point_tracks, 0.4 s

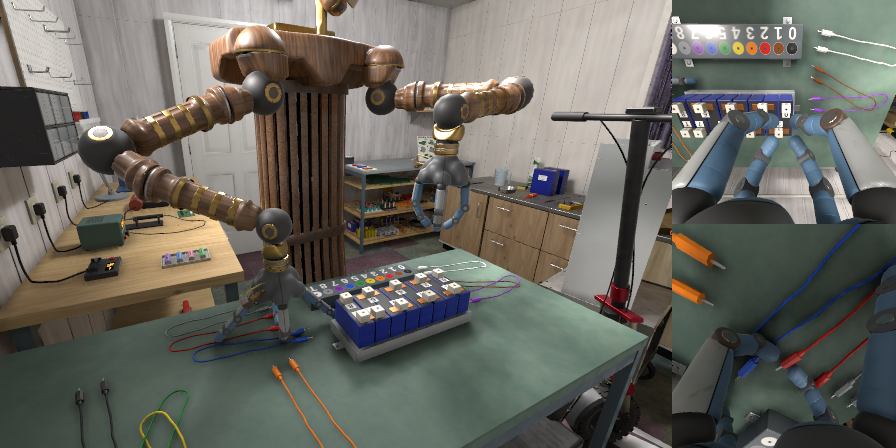R -141 271 828, 0 95 33, -32 -31 89, 23, tips 0 -22 163, 146 0 158, -1 21 162, -146 0 158. L 274 -5 881, -1 94 33, 31 -31 90, 30, tips 0 25 179, 25 0 179, 0 -25 179, -25 0 179. Base. Camera 529, 1 -94 -33
0: (277.0, 288.2, 0.788)
1: (281.1, 335.0, 0.808)
2: (278.2, 324.8, 0.847)
3: (0.000, -0.022, 0.163)
4: (0.146, 0.000, 0.158)
5: (-0.001, 0.021, 0.162)
6: (-0.146, 0.000, 0.158)
10: (441.7, 177.0, 0.841)
11: (436.8, 218.2, 0.904)
12: (436.2, 223.9, 0.859)
13: (0.000, 0.025, 0.179)
14: (0.025, 0.000, 0.179)
15: (0.000, -0.025, 0.179)
16: (-0.025, 0.000, 0.179)
base: (0.000, 0.000, 0.000)

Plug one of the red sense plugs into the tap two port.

0: (277.0, 288.3, 0.791)
1: (279.9, 333.8, 0.815)
2: (279.0, 326.0, 0.845)
3: (0.000, -0.015, 0.163)
4: (0.146, 0.000, 0.157)
5: (0.000, 0.015, 0.163)
6: (-0.146, 0.000, 0.157)
10: (441.7, 177.1, 0.841)
11: (436.8, 218.3, 0.903)
12: (436.2, 223.9, 0.859)
13: (0.000, 0.024, 0.179)
15: (0.000, -0.025, 0.178)
base: (0.000, 0.000, -0.001)
